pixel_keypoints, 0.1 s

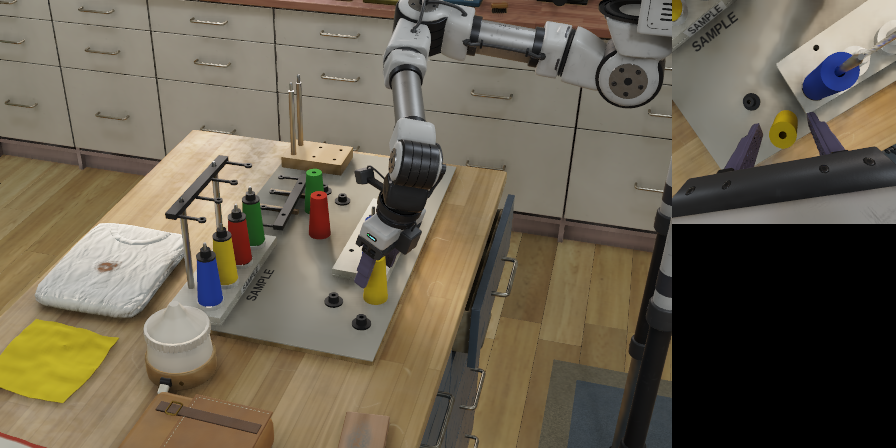R 64 72 1469, -23 71 66, 62 -42 66, 62. Base. Camera 897, -1 -85 -52

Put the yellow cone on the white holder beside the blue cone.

R558486500529575508547555492 B500500500
